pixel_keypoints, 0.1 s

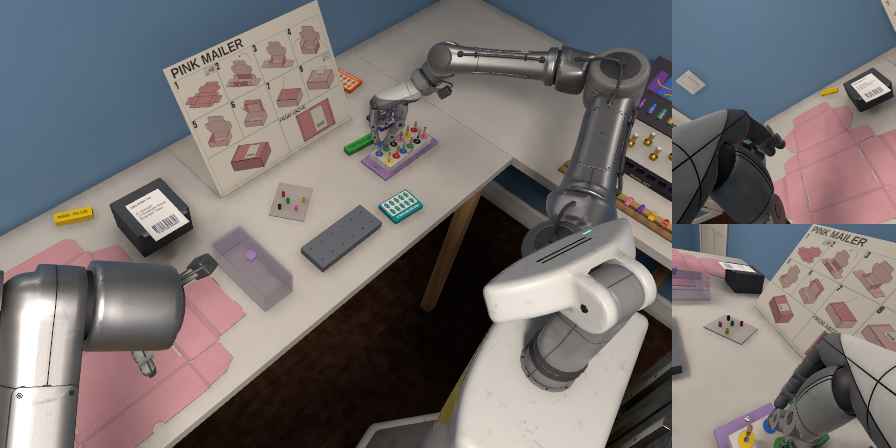R 107 -198 1323, -15 82 55, -99 -17 -3, 0, tips 17 40 135, 17 59 136, 7 48 69, -11 46 61. L -269 136 688, -7 62 78, 83 48 -31, 104, tips 9 10 133, 25 -112 135, 6 -113 135, -11 -113 131. Camera 977, 7 -62 -78

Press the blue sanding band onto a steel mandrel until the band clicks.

R555308486548375499540373499t501509497i502491496m500500500r500500500 L254586500317705500247625500
